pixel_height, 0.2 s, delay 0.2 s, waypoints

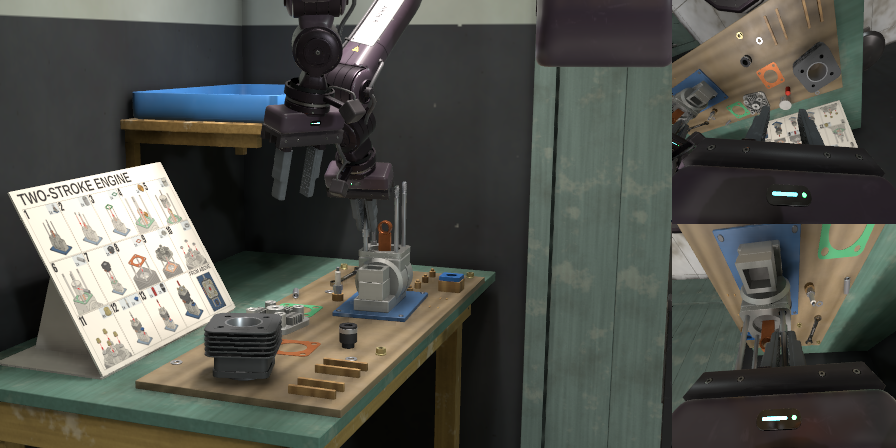R 56 311 1769, 15 87 47, -95 0 30, 11. L -60 201 1428, -17 97 20, -77 0 -64, 40. Base. Camera 475, 0 17 98, 100 0 0

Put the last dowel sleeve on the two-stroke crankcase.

R366238135501500500498 L292188274 B500500500
